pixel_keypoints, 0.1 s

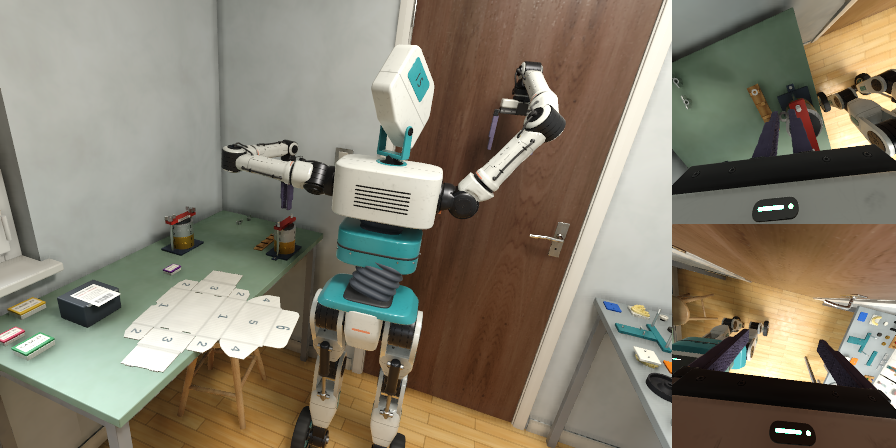R 625 -271 1363, -9 92 38, 96 18 -22, 128. L -219 -79 1676, -9 92 37, 84 27 -47, 19. Base. Camera 1566, 9 -92 -38

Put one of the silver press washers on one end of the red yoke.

R680335500 L456434503457474506452471500 B500500500
